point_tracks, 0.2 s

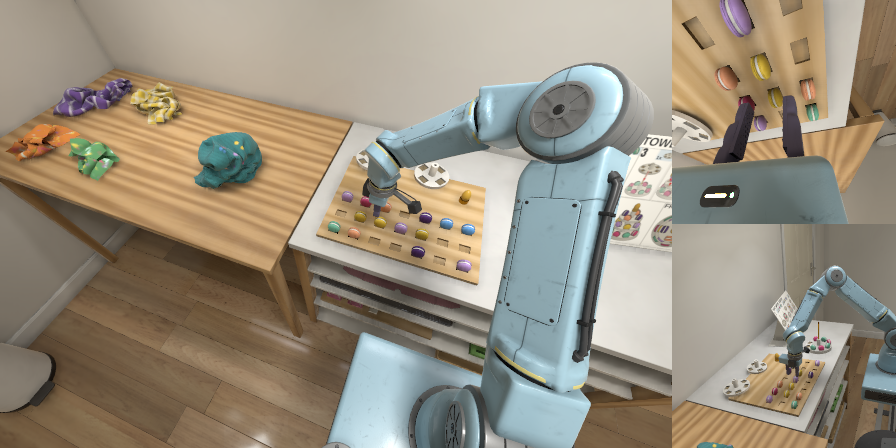R 110 -34 756, 0 58 81, -42 74 -52, 36. Base. Camera 712, 0 -57 -82
0: (382.3, 178.4, 0.659)
1: (379.9, 202.9, 0.771)
2: (372.7, 217.8, 0.742)
base: (0.000, 0.000, 0.000)

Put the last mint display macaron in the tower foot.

0: (355.4, 182.9, 0.667)
1: (356.3, 206.0, 0.780)
2: (349.4, 221.4, 0.750)
